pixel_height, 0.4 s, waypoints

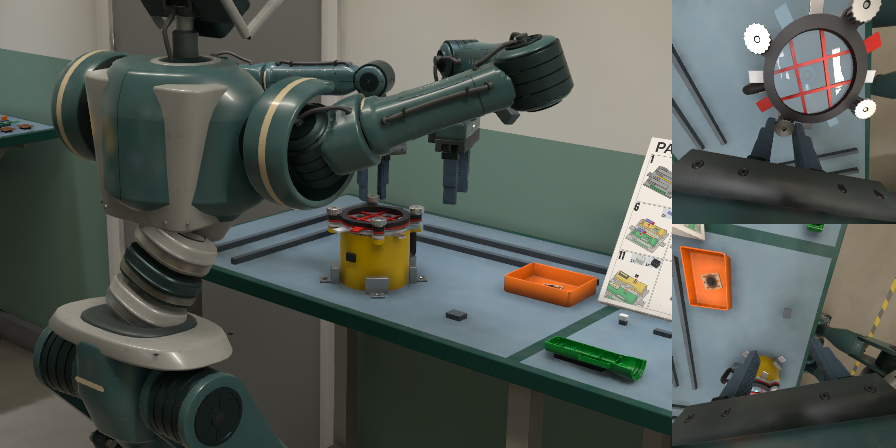R 195 447 1732, 0 100 1, -32 0 -95, 70. L 70 516 1977, 0 100 1, -94 0 -34, 25. Base. Camera 659, 0 28 96, 100 -1 0

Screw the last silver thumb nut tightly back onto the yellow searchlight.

R455189212500500500500 L372192143500614501497 B500500500
